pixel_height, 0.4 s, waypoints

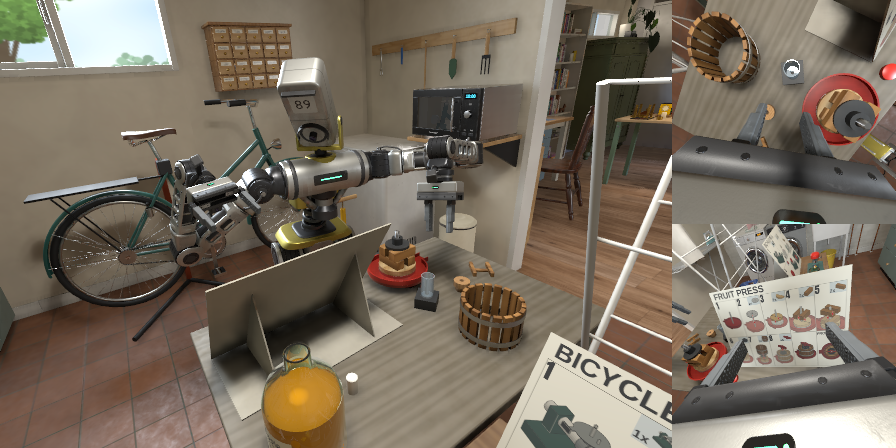R -255 276 740, 67 41 -62, -69 3 -72, 110. L 252 375 830, -5 95 -30, -73 17 66, 47. Base. Camera 570, -2 39 92, 100 6 0

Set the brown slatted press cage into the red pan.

R234216294 L468238187494450504498 B500500500
